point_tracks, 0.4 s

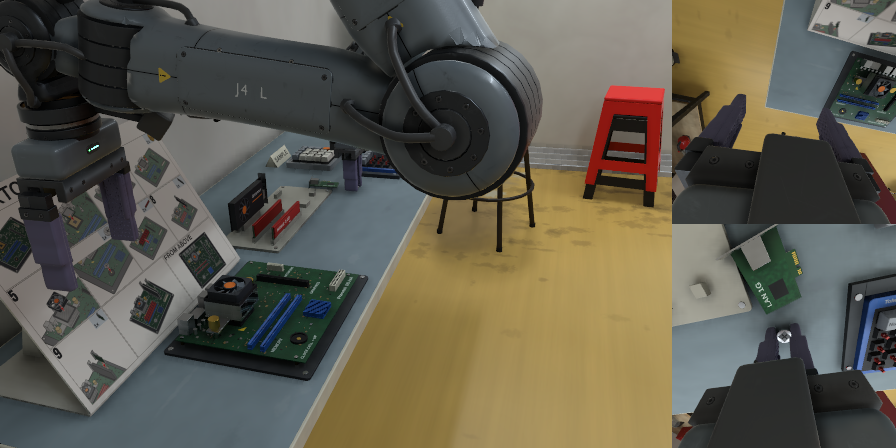R 38 -91 1452, 5 90 42, 34 -41 85, 18. L -238 27 643, 5 90 42, 27 -42 86, 94. Base. Camera 550, -5 -90 -42
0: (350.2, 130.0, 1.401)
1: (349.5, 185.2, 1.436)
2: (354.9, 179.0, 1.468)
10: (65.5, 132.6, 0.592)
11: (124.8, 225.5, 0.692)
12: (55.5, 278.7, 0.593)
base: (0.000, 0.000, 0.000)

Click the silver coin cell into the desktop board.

0: (346.7, 105.7, 1.342)
1: (346.7, 163.4, 1.379)
2: (351.5, 158.3, 1.407)
10: (65.7, 132.6, 0.592)
11: (125.0, 225.5, 0.692)
12: (55.7, 278.6, 0.593)
